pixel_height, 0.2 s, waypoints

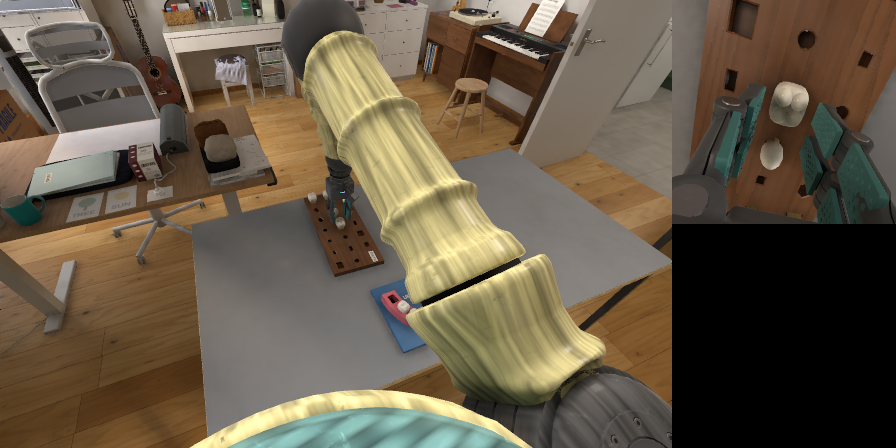R 12 743 794, 0 100 0, -95 0 -32, 42. Base. Head -30 45. Camera 811, 0 71 71, 100 0 0

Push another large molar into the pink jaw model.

R338216051500500500500 B500500500 E499500
